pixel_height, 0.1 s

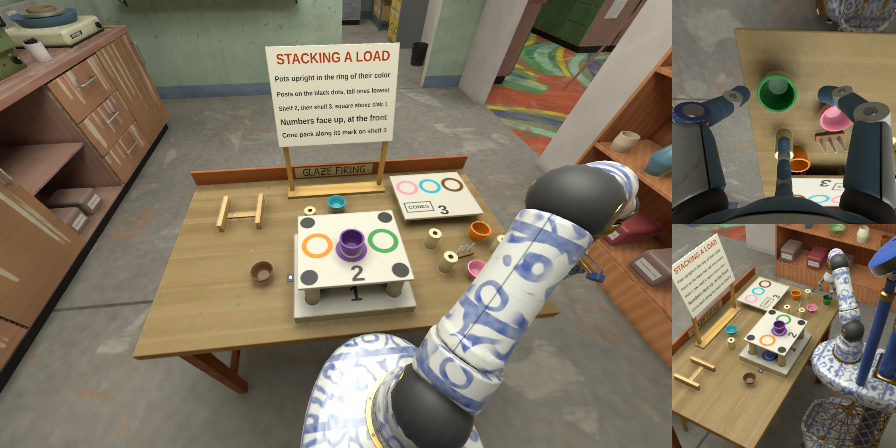R 564 629 384, 0 100 0, -92 0 39, 85, tips 0 -51 147, 44 25 147, -43 25 147. Base. Head -6 49. Camera 738, 0 75 66, 100 0 0

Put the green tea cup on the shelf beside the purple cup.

R538273088501500499501t500500500i500500500m499500500 B500500500
